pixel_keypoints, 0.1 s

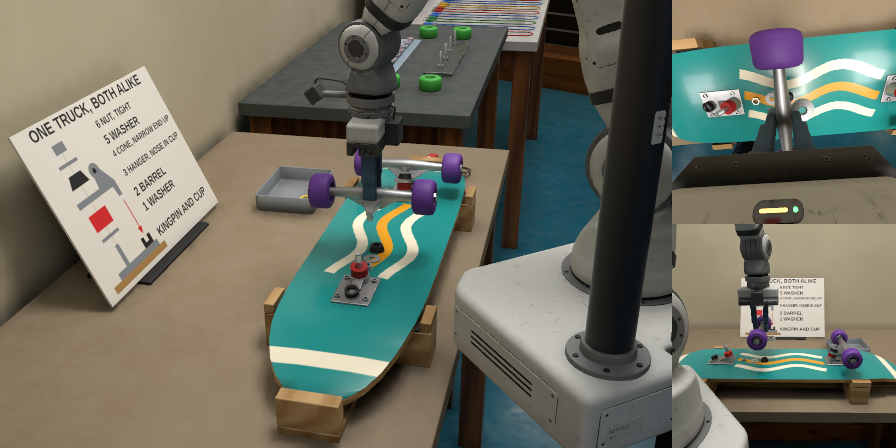R 55 -54 1254, 3 90 44, 27 -43 86, 20. Base. Camera 1489, -3 -90 -43

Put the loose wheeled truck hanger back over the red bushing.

R519352436522468456525457442 B500500500
